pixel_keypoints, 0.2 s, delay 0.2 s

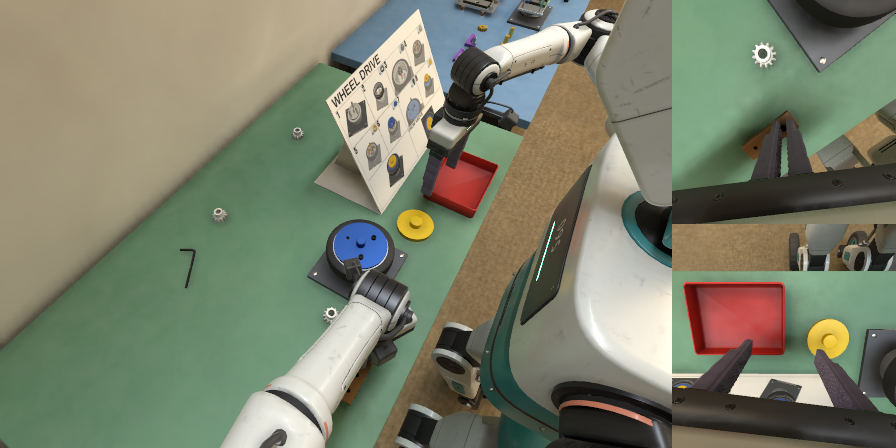R 232 -108 851, 0 57 82, -64 63 -44, 95. L 52 240 682, 0 57 82, 88 -39 27, 9. Base. Camera 730, 0 -57 -82

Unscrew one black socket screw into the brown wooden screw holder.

R616366500615405500588449500 L533667504538690506517708500 B500500500
